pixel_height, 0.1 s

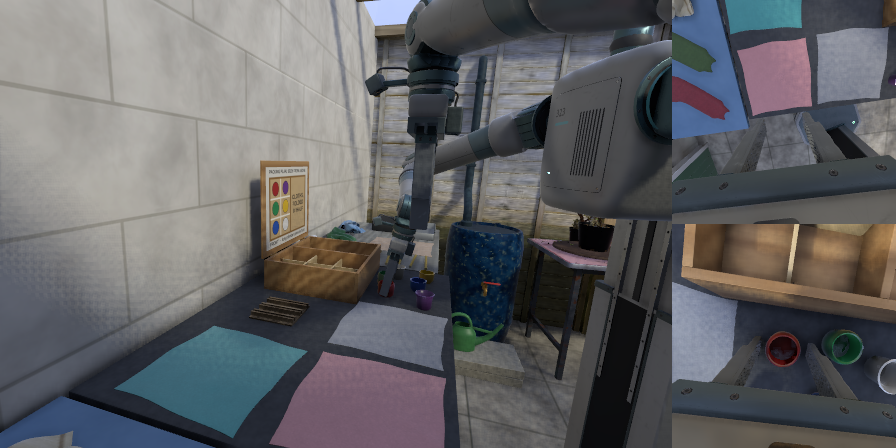R 174 385 989, -20 98 6, 30 0 95, 73. L 132 81 501, 0 100 0, 30 0 95, 59. Base. Camera 409, 1 19 98, 100 -4 0

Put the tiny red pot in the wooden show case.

R385286025500500500496 L419216329 B500500500
